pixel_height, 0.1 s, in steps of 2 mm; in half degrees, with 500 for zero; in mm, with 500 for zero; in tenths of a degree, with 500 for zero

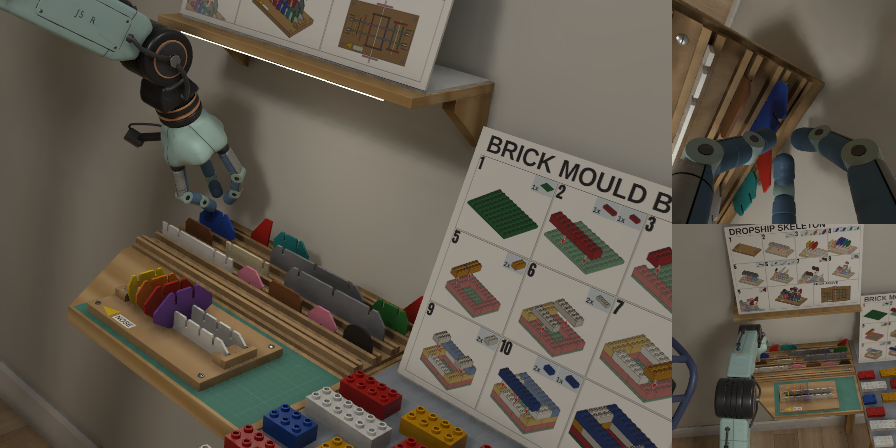R -123 487 1228, 32 88 34, 62 -47 63, 15, tips 0 -16 146, 13 8 146, -13 8 147. Base. Camera 1322, 4 39 92, 99 -10 0

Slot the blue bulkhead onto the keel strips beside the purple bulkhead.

R217202411497500503501t500499500i500500500m500500500 B500500500
